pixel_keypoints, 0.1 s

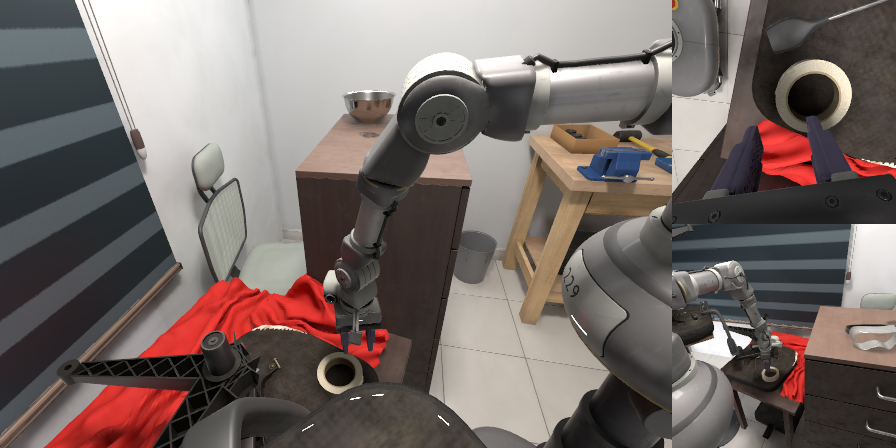R 49 277 731, 4 85 52, -100 8 -6, 46. Camera 1434, -4 -85 -53

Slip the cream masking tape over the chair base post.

R520637524
